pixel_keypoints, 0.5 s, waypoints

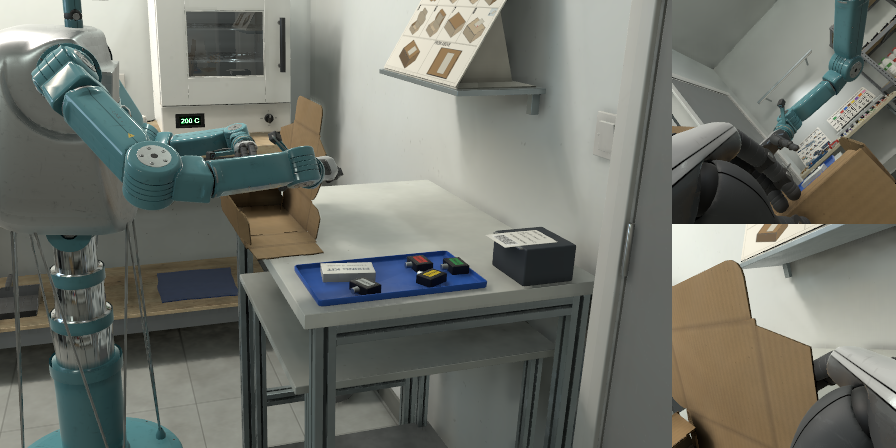R -66 -95 1585, -41 28 87, 83 -27 48, 96, tips 15 -10 124, 21 104 125, 4 104 125. L -216 -115 1822, 23 88 -43, -24 47 85, 15, tips 15 -31 125, 21 -62 125, 5 -61 124. Base. Camera 1442, 1 -95 -30

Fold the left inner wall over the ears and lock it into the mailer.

R478400503435440502479421503t500500500i500500500m500500500 L406371500413433497414427503t501497499i500501500m499507497
